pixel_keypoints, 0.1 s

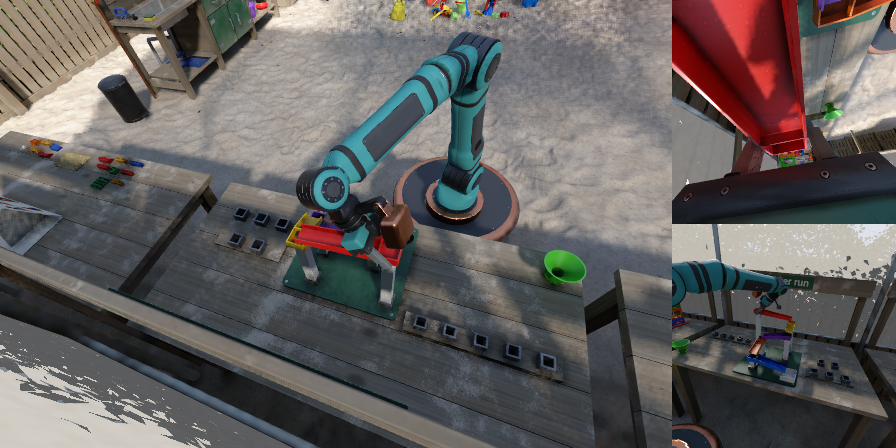R 120 66 690, 66 60 46, 34 -78 52, 50. Camera 893, -11 -58 -81

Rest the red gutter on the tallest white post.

R519494500549558505554526496
